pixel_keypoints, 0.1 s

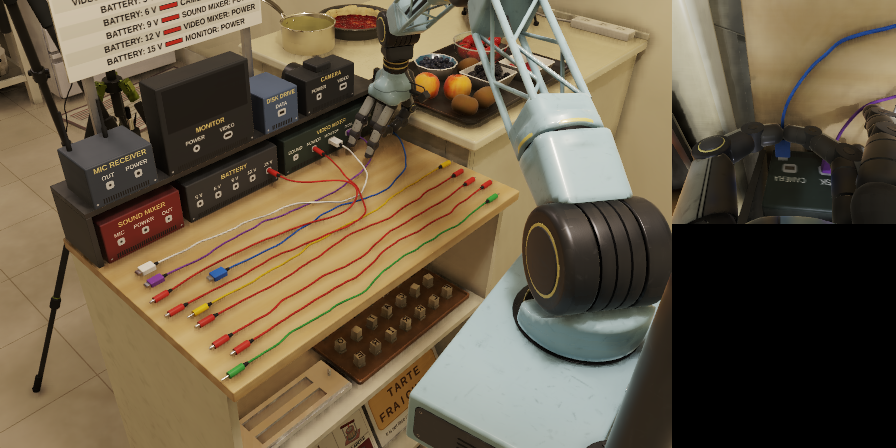R 139 -234 1667, 0 75 66, -73 45 -52, 0, tips 0 -13 158, 30 108 169, 0 8 161, -30 108 169. Camera 832, 0 -81 -59

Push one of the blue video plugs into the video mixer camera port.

R554298501t500504498i500500500m500494496r500499501
